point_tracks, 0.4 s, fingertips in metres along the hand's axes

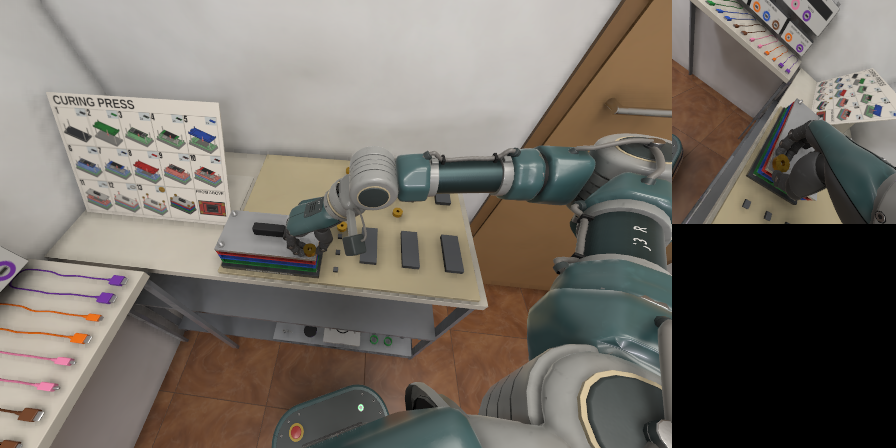R -52 52 539, 0 59 81, -99 -9 6, 19, tips 15 31 124, 24 65 125, 6 65 124, -9 41 57, -21 40 52. Base. Head -17 53. Camera 572, 0 -59 -80
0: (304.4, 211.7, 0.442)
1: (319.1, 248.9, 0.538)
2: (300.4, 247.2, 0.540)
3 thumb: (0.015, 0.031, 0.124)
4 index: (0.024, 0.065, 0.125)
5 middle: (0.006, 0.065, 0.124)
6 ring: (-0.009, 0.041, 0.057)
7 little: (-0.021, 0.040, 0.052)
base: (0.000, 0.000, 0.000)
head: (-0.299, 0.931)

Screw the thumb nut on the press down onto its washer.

0: (303.8, 211.6, 0.440)
1: (312.9, 251.8, 0.532)
2: (305.2, 244.7, 0.542)
3 thumb: (0.018, 0.045, 0.120)
4 index: (0.022, 0.057, 0.123)
5 middle: (0.006, 0.059, 0.122)
6 ring: (-0.010, 0.042, 0.057)
7 little: (-0.021, 0.041, 0.052)
head: (-0.297, 0.931)
